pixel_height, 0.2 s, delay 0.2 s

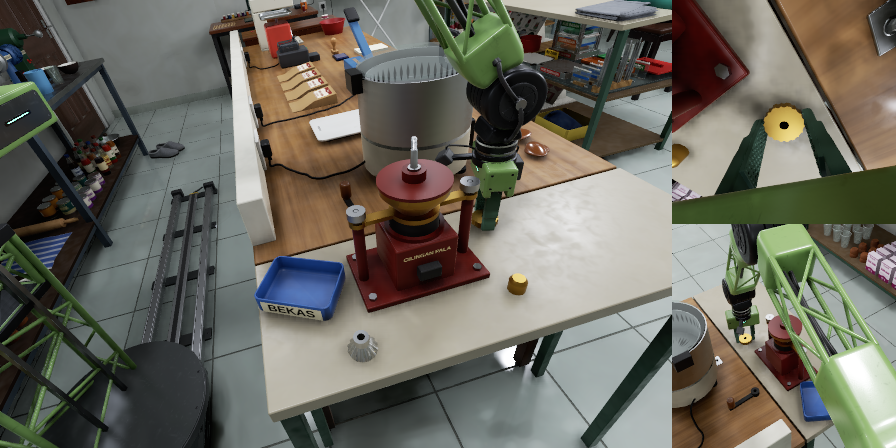R 225 451 535, 0 100 0, 9 0 100, 46. Base. Camera 461, -8 62 78, 99 13 0

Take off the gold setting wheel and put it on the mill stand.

R483220006500500500493 B500500500
